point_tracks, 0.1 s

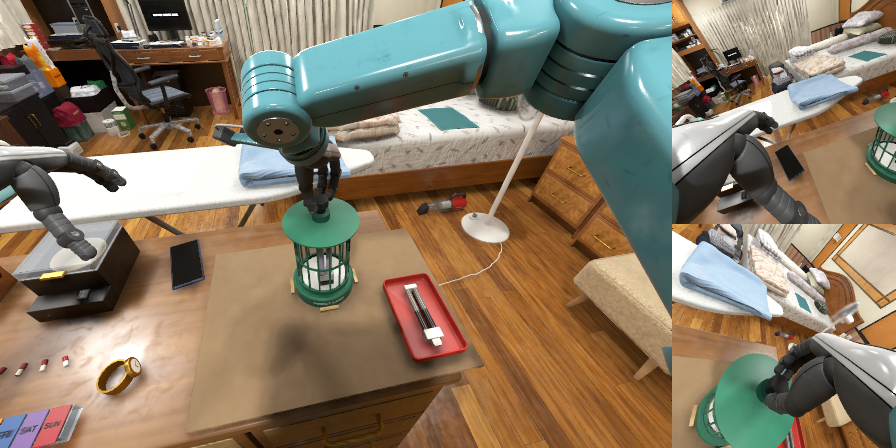R -28 -44 479, 0 74 67, 44 -60 67, 30, tips 15 23 125, 25 68 125, 7 68 125. L -304 -12 364, 37 60 71, 34 63 -70, 96, tips 14 27 114, 21 -121 115, 4 -122 116. Base. Head -17 42. Camera 535, 0 -75 -67
0: (315.8, 131.9, 0.399)
1: (312.0, 205.7, 0.463)
2: (325.5, 190.5, 0.496)
3: (0.015, 0.023, 0.125)
4: (0.025, 0.068, 0.125)
5: (0.007, 0.068, 0.125)
10: (-5.7, 141.5, 0.278)
11: (95.6, 243.7, 0.323)
12: (117.2, 190.5, 0.405)
13: (0.014, 0.027, 0.114)
14: (0.021, -0.121, 0.115)
15: (0.004, -0.122, 0.116)
base: (0.000, 0.000, 0.000)
head: (-0.304, 0.729)

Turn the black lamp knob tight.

0: (316.5, 132.1, 0.399)
1: (320.0, 208.5, 0.457)
2: (319.1, 188.8, 0.500)
3: (0.015, 0.020, 0.124)
4: (0.025, 0.073, 0.125)
5: (0.007, 0.073, 0.125)
10: (-5.4, 140.9, 0.278)
11: (96.0, 243.1, 0.323)
12: (117.4, 190.1, 0.404)
13: (0.015, 0.027, 0.114)
14: (0.021, -0.120, 0.115)
head: (-0.303, 0.729)
